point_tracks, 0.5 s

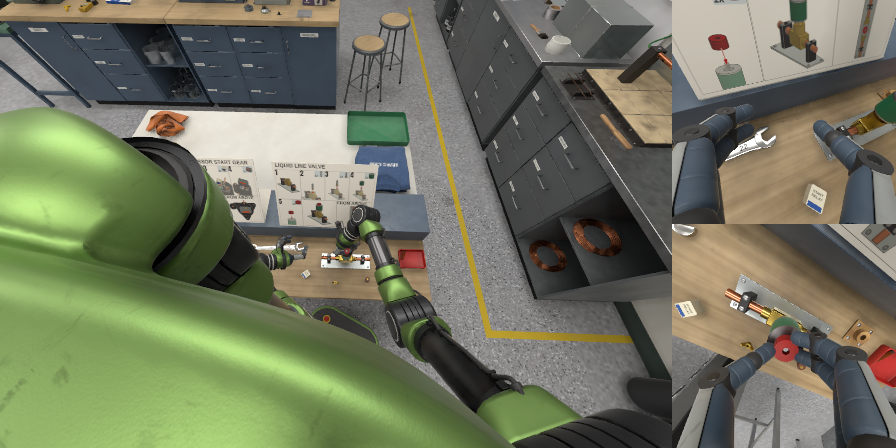R 43 110 937, 1 45 90, 84 -48 23, 17, tips 0 -18 144, 12 16 146, -12 18 146. L -165 86 950, 38 -38 84, 89 41 -21, 65, tips 0 42 145, 12 -41 147, -12 -40 146. Base. Head 29 63. Camera 1817, 0 -45 -89
0: (346.2, 238.3, 0.829)
1: (341.5, 251.6, 0.933)
2: (349.0, 247.0, 0.941)
3: (0.000, -0.018, 0.144)
4: (0.012, 0.016, 0.146)
5: (-0.012, 0.018, 0.146)
10: (279.4, 257.9, 0.849)
11: (304.7, 247.6, 0.941)
12: (287.6, 239.0, 0.959)
13: (0.000, 0.042, 0.145)
14: (0.012, -0.041, 0.147)
15: (-0.012, -0.040, 0.146)
base: (0.000, 0.000, 0.000)
head: (0.498, 1.101)

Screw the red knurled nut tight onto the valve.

0: (346.6, 237.6, 0.829)
1: (343.2, 247.3, 0.940)
2: (347.5, 250.5, 0.933)
3: (0.000, 0.000, 0.137)
4: (0.012, 0.004, 0.141)
5: (-0.012, 0.003, 0.140)
10: (279.5, 257.8, 0.849)
11: (304.8, 247.6, 0.941)
12: (287.6, 238.9, 0.959)
15: (-0.012, -0.041, 0.146)
